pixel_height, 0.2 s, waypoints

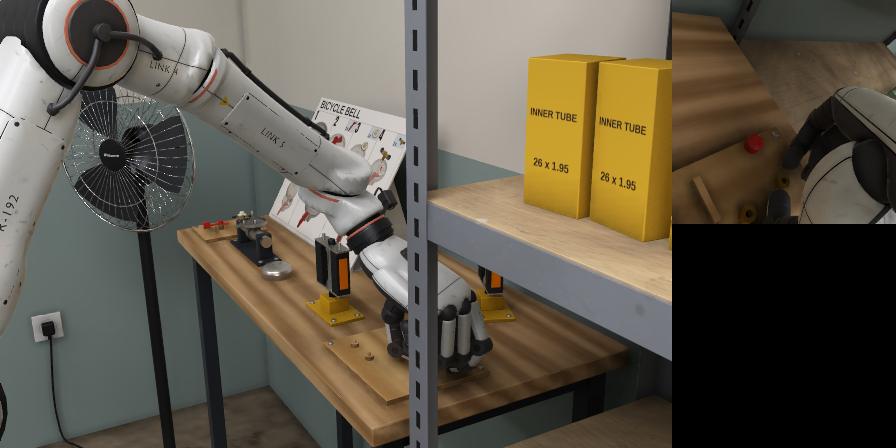R 113 499 919, 1 100 0, 83 0 -55, 13, tips 25 42 155, 25 91 156, 9 62 105, -14 57 94, -31 56 85. Camera 506, -1 30 95, 100 4 0

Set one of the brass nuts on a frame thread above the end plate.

R433370005501500499493t500505500i500495500m501500499r500500500l500500499
